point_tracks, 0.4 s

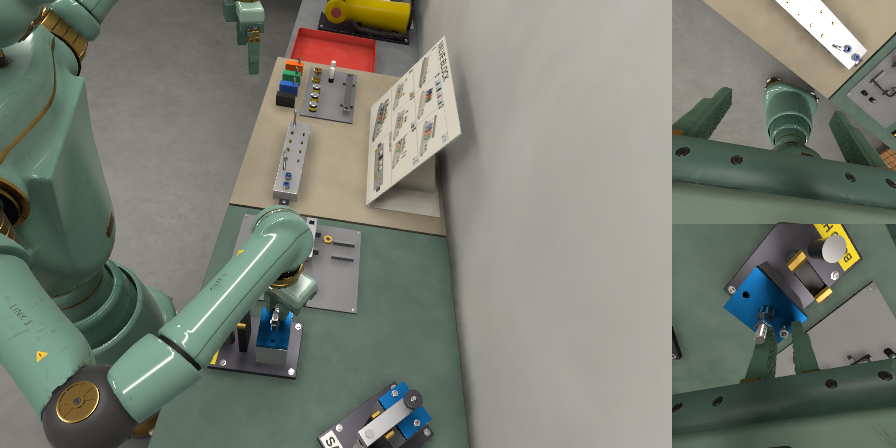R -102 148 754, -13 62 77, -81 -52 28, 18. L -193 -372 936, -13 63 76, 33 75 -57, 110. Base. Camera 1653, 13 -63 -76
0: (278.7, 270.5, 0.662)
1: (285.0, 313.5, 0.749)
2: (268.4, 301.2, 0.760)
10: (245.2, -4.8, 0.845)
11: (253.2, 68.7, 0.900)
12: (240.5, 37.2, 0.973)
base: (0.000, 0.000, 0.000)

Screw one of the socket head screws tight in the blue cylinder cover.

0: (278.6, 267.8, 0.661)
1: (287.6, 310.4, 0.750)
2: (265.5, 300.0, 0.757)
10: (245.1, -4.8, 0.845)
11: (253.1, 68.7, 0.899)
12: (240.4, 37.1, 0.973)
base: (0.000, 0.000, 0.001)
